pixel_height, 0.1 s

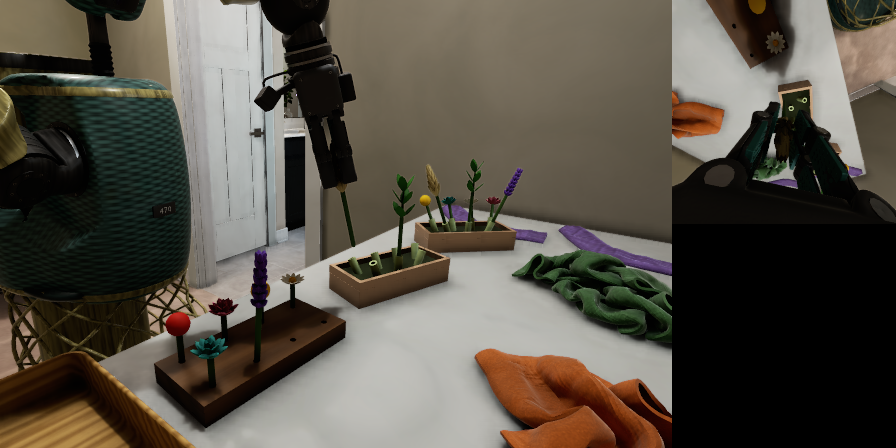R 3 96 597, 25 96 16, -13 -13 98, 23. Camera 334, 1 29 96, 100 -2 0

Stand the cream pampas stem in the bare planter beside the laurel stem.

R344176223506505494497
